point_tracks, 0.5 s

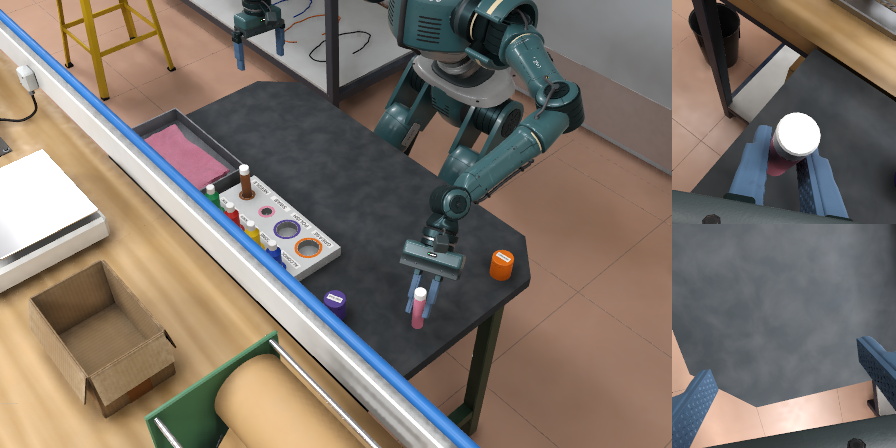R -187 -414 1903, 1 79 62, -76 41 -51, 110. L 155 159 1433, -28 96 5, -92 -28 29, 21. Base. Camera 1212, -1 -71 -71
0: (256.3, 10.3, 1.829)
1: (280.5, 48.9, 1.937)
2: (238.4, 64.5, 1.870)
10: (435.5, 246.7, 1.427)
11: (407.1, 304.7, 1.439)
12: (427.9, 311.5, 1.427)
base: (0.000, 0.000, 0.000)

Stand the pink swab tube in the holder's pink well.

0: (256.3, 10.4, 1.830)
1: (280.5, 49.0, 1.937)
2: (238.4, 64.5, 1.870)
10: (408.7, 219.6, 1.461)
11: (378.4, 274.7, 1.476)
12: (396.2, 281.9, 1.462)
